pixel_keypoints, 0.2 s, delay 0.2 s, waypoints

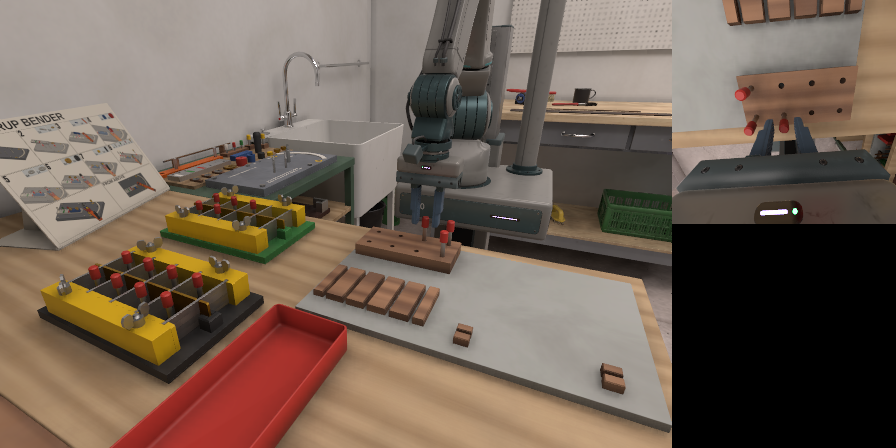R 173 -10 736, 2 92 40, -88 -17 44, 28. Base. Camera 371, -3 -92 -40

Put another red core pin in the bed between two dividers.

R593400500593493510583489493 B500500500
